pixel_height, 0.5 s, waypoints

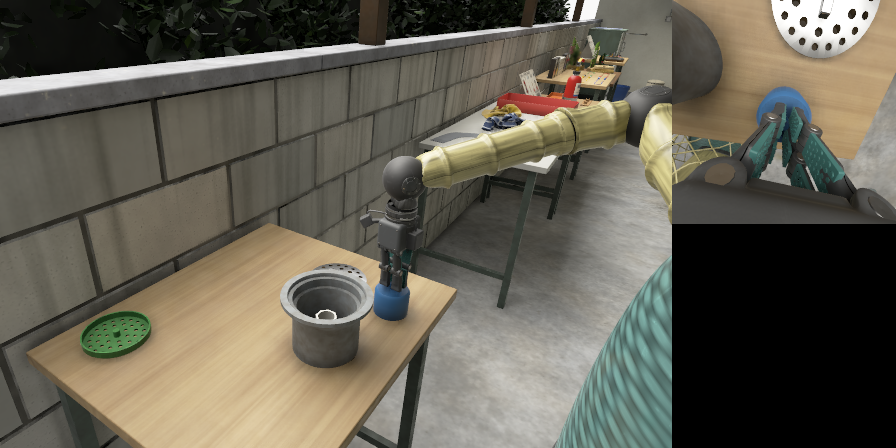R 144 538 826, 0 100 0, 65 0 76, 8. Camera 622, 2 44 90, 100 -4 0

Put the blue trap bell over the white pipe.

R391238188500475500492
